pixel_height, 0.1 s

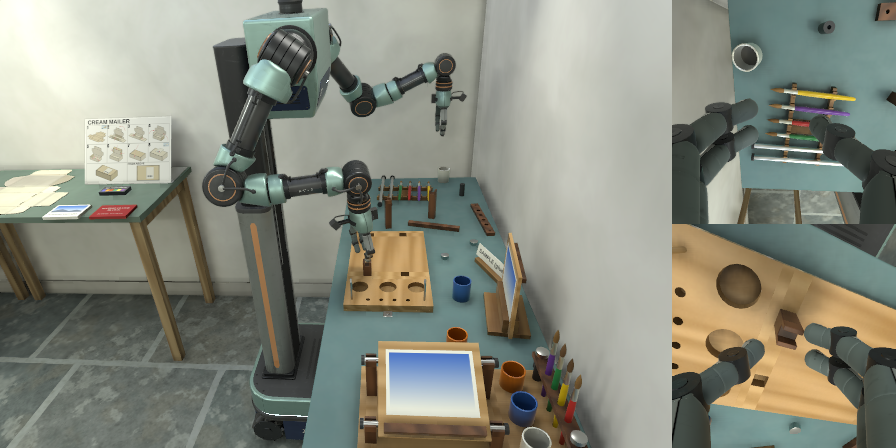R 37 663 1044, 6 99 12, -31 -10 95, 31, tips 0 -24 145, 12 24 146, -12 24 147. L 367 524 1656, 0 100 0, -10 0 -100, 40, tips 0 29 146, 12 -28 147, -12 -28 147. Base. Camera 767, -3 48 88, 100 6 0

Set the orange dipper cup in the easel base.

R365252104500500500513t500491500i500509500m500508500 L441128243500500500501t500501500i500500500m500500500
